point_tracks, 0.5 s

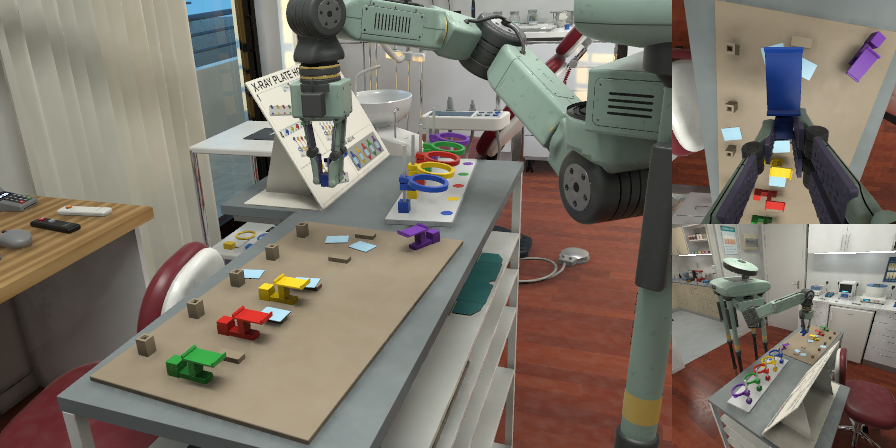R -15 -83 1054, 6 93 35, 95 6 -32, 17. Base. Camera 468, -7 -93 -37
0: (320.7, 97.5, 1.013)
1: (314.9, 171.5, 1.060)
2: (336.6, 172.3, 1.049)
base: (0.000, 0.000, 0.000)

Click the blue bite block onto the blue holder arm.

0: (352.8, 79.5, 1.070)
1: (350.4, 149.1, 1.124)
2: (360.1, 152.5, 1.100)
